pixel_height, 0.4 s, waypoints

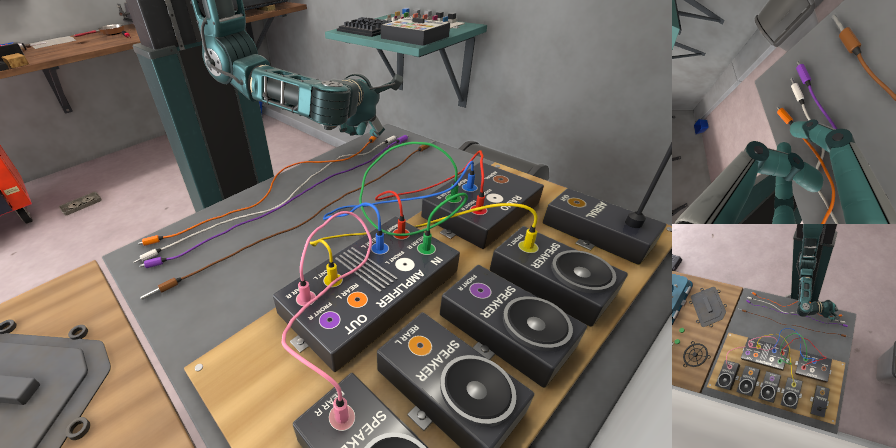R 44 381 853, 23 77 60, -28 64 -71, 27, tips 0 30 107, 15 9 153, -16 9 152. Base. Camera 436, -5 61 79, 100 8 0

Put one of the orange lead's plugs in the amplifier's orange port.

R371136014500511500499t500500500i500500500m500500500 B500500500
